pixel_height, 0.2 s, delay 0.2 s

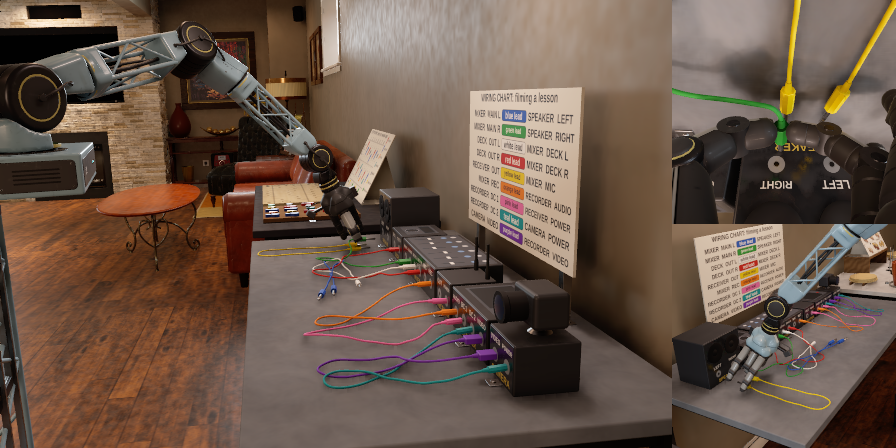R 50 428 1856, 41 90 11, -15 -5 99, 7, tips 0 -18 158, 30 99 175, 0 12 161, -30 98 175. Camera 469, -1 20 98, 100 3 0

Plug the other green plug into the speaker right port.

R358237041500500499493t500511494i500496502m500485491r500497501
